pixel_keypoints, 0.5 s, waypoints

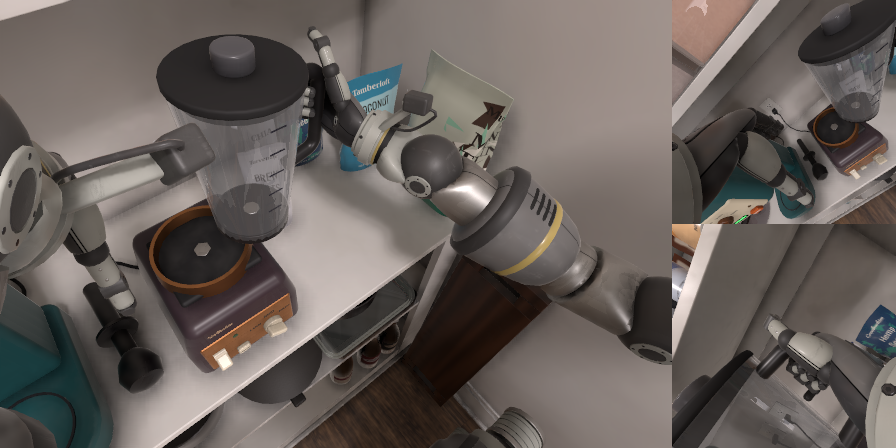R -73 -155 466, -96 -3 -29, -16 -79 60, 0, tips 68 67 60, 17 35 56, 5 35 55, -8 32 51, -22 31 83. L -172 19 295, -1 58 82, 61 65 -45, 81, tips 13 10 103, 18 -89 104, 3 -89 105, -11 -90 102, -24 -88 86. Camera 652, 1 -58 -82

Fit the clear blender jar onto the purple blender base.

R460324491357327469355311469t500500500i499502495m499502495r500503497l500501500 L150343497
